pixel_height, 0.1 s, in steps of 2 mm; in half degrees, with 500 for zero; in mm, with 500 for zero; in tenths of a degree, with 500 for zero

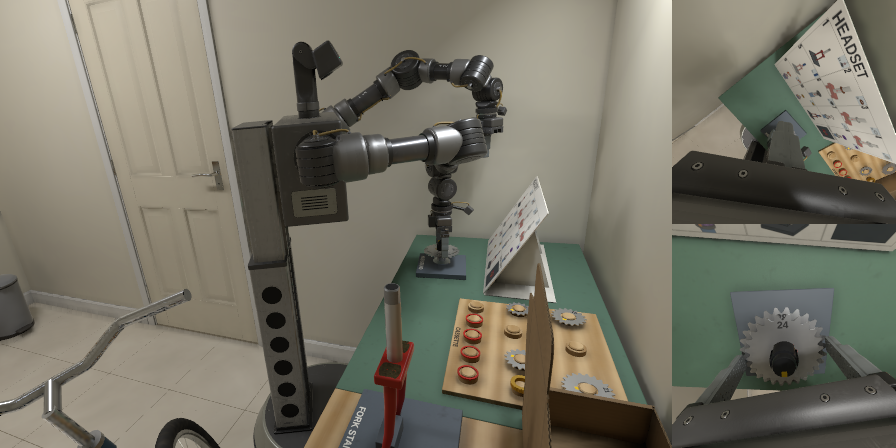R 314 548 1232, 0 100 0, -9 0 -100, 109. L 488 266 1348, 0 100 0, 35 0 -94, 0. Base. Camera 1390, -3 33 94, 100 8 0

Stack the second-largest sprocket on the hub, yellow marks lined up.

R441245422500500500500 L484153562 B500500500
